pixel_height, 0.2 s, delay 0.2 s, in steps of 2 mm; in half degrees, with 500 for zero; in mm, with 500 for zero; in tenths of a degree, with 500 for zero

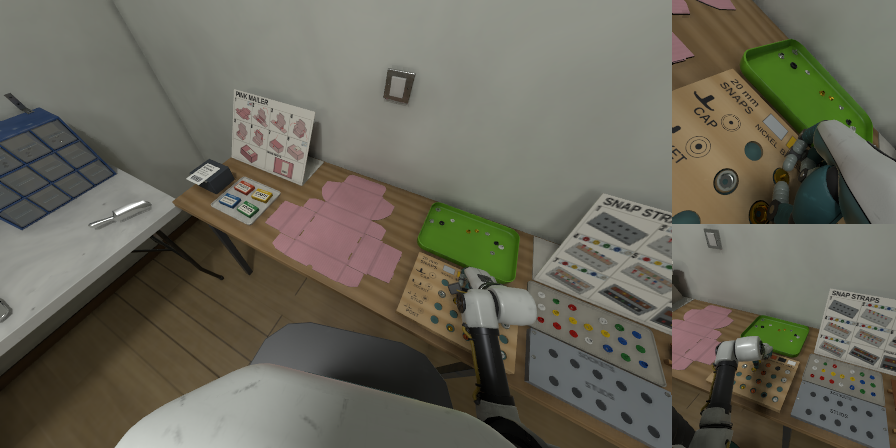R 380 678 249, 0 100 1, 29 0 96, 5, tips 18 32 106, 18 61 107, 7 45 65, -10 42 58, -21 41 52. Base. Camera 1498, 0 80 60, 100 0 0

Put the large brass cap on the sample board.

R459289410500500500501t500498500i500502500m500500499r500500499l500500500 B500500500
